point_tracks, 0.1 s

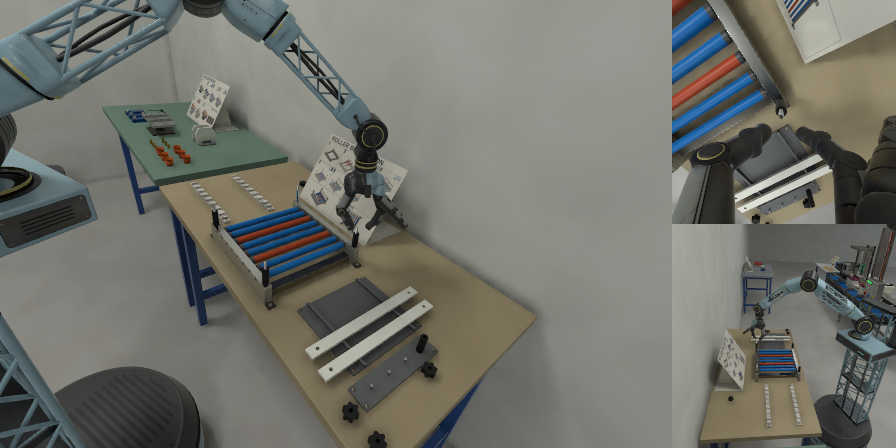R 73 -2 968, -4 84 54, 99 -2 11, 32, tips 0 -29 176, 30 125 157, 0 27 178, -30 124 157. Base. Camera 1519, 10 -84 -53
0: (362.8, 186.3, 0.903)
1: (350.8, 222.5, 0.965)
2: (367.8, 222.2, 0.970)
3: (0.000, -0.029, 0.176)
4: (0.030, 0.125, 0.157)
5: (0.000, 0.027, 0.178)
6: (-0.030, 0.124, 0.157)
base: (0.000, 0.000, 0.000)

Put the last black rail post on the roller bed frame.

0: (372.7, 192.5, 0.860)
1: (359.3, 230.0, 0.922)
2: (377.1, 229.6, 0.927)
4: (0.030, 0.124, 0.157)
5: (0.000, 0.026, 0.178)
6: (-0.030, 0.125, 0.157)
